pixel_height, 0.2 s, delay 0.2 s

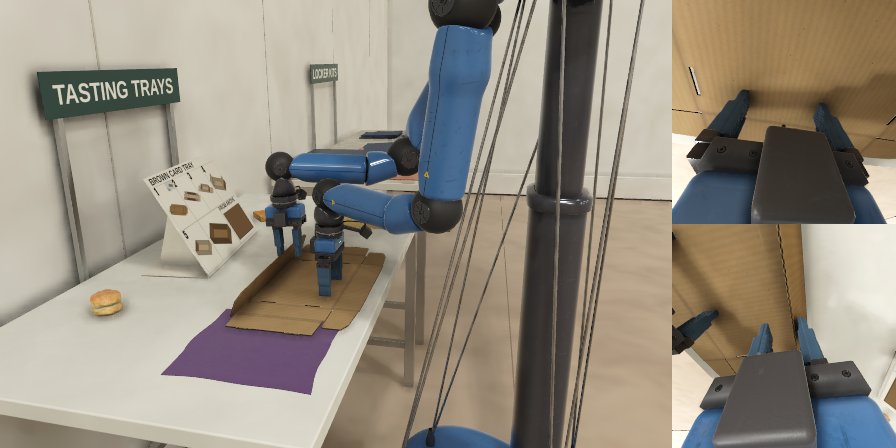R -134 468 1351, 6 100 -1, -96 6 26, 38. L -25 516 1244, 0 100 0, 26 0 96, 94. Base. Camera 531, -1 28 96, 100 2 0

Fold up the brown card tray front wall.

R297258041500500498499 L329286003501500500501 B500500500
